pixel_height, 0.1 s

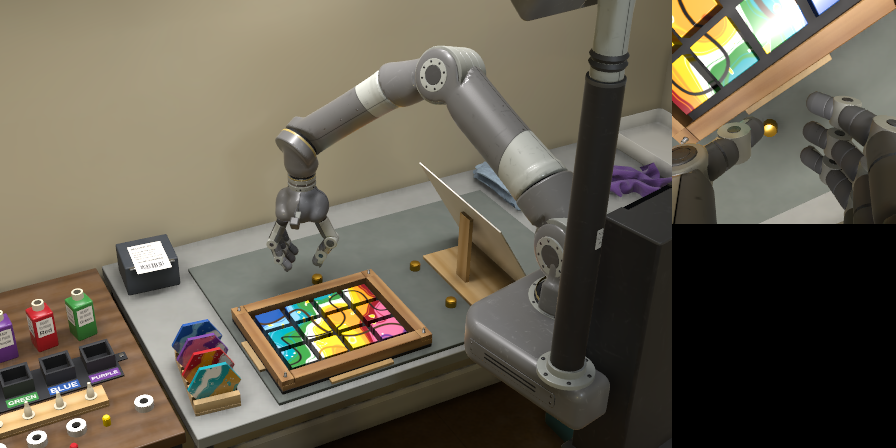R -80 1256 1909, 0 100 0, -98 0 19, 37, tips 0 -32 176, 30 29 178, 0 29 178, -30 29 178. Base. Camera 1363, 0 52 85, 100 1 0

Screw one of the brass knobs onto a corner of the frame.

R312252093500489499499t500500500i500501500m500501500r500500500 B500500500
